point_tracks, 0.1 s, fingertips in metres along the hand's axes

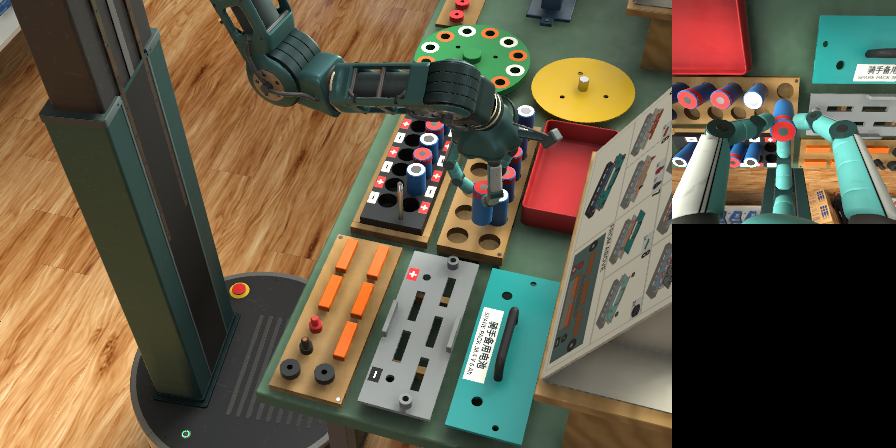R 221 -54 1352, 8 67 74, -75 52 -39, 26, tips 0 -22 152, 18 10 152, -18 10 152. Base. Camera 1114, -8 -67 -74
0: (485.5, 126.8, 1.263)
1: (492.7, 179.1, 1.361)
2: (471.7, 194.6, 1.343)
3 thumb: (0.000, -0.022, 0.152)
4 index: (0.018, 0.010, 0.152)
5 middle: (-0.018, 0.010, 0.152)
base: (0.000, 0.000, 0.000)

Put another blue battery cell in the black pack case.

0: (460.7, 115.8, 1.279)
1: (466.0, 171.3, 1.372)
2: (450.8, 180.7, 1.361)
3 thumb: (0.000, -0.006, 0.144)
4 index: (-0.001, -0.001, 0.141)
5 middle: (0.001, 0.000, 0.141)
